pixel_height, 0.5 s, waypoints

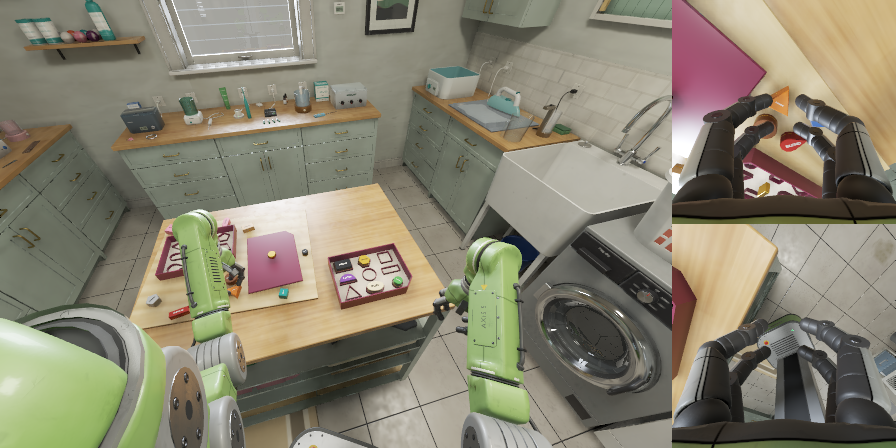R 301 656 299, 0 100 0, 75 0 -66, 34, tips 18 -25 147, 18 25 147, -18 24 146, -18 -25 146. L -346 674 418, 0 100 0, -56 0 -83, 24, tips 19 20 147, 18 -21 147, -18 -20 146, -18 20 146. Base. Head 15 45. Camera 743, -1 70 71, 100 2 0

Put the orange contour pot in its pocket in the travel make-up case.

R452316087500500500501t500500500i500500500m500500500r500500500 L232290033500500500501t500500500i500500500m500500500r500500500 B500500500
